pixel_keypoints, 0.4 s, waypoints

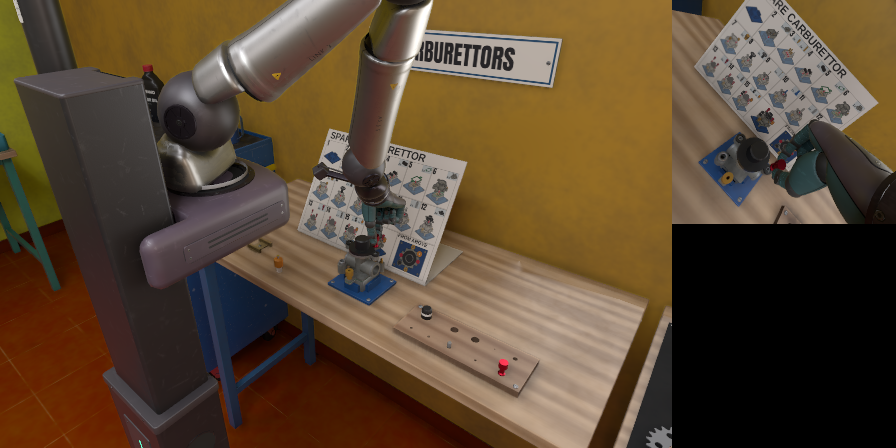R 88 25 999, 2 88 48, 43 -44 79, 4, tips 15 32 124, 16 57 125, 7 45 63, -10 43 56, -22 42 51. Base. Camera 657, -2 -87 -48

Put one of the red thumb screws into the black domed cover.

R541447505537525507540519502t501511497i502489496m500500500r500499500l501498501 B500500500
